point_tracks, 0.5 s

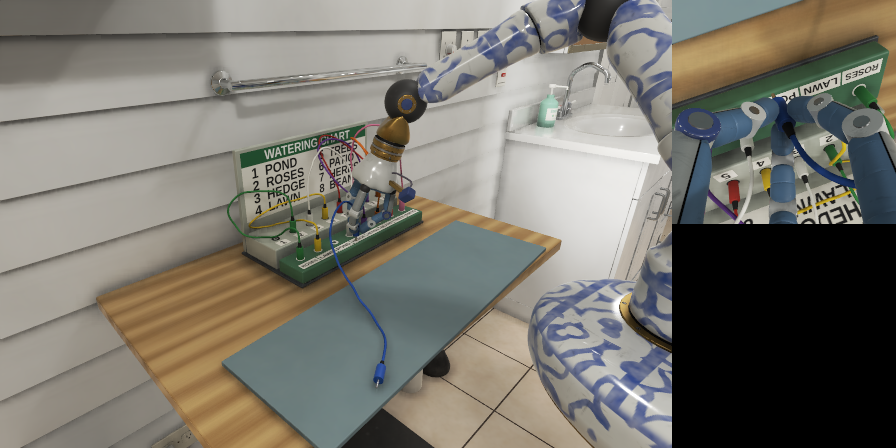R 42 2 837, -32 85 41, -95 -27 -17, 9, tips 0 -13 146, 11 5 146, -11 5 146. Base. Camera 446, -1 -91 -42
0: (377.7, 169.0, 0.787)
1: (362.9, 225.8, 0.839)
2: (349.0, 221.8, 0.834)
3: (0.000, -0.013, 0.146)
4: (0.011, 0.005, 0.146)
5: (-0.011, 0.005, 0.146)
base: (0.000, 0.000, 0.000)

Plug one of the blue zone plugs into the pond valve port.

0: (369.3, 171.2, 0.805)
1: (351.5, 226.5, 0.852)
2: (342.2, 223.5, 0.849)
3: (0.000, -0.004, 0.141)
4: (0.000, -0.002, 0.138)
5: (0.001, -0.002, 0.139)
